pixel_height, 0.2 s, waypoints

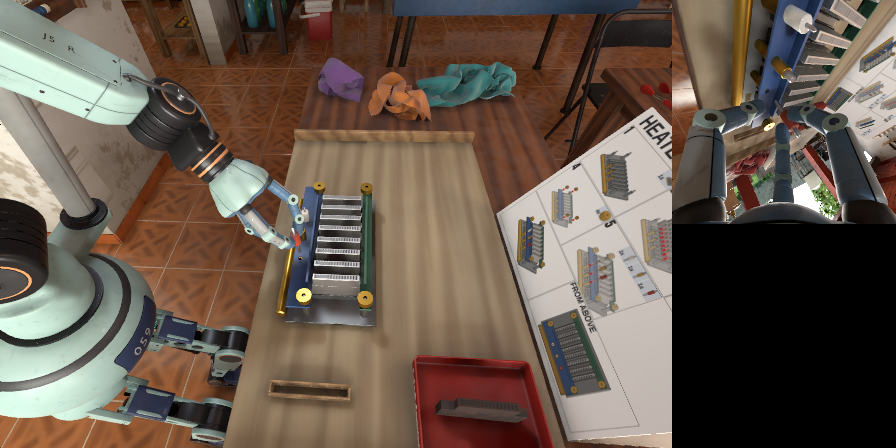R -92 437 337, 61 75 -27, 72 -66 -22, 24, tips 0 -32 146, 12 6 146, -13 5 146. Base. Camera 566, -3 77 64, 100 3 0

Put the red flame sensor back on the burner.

R290242114507499511485t500500500i493499497m506499497 B500500500
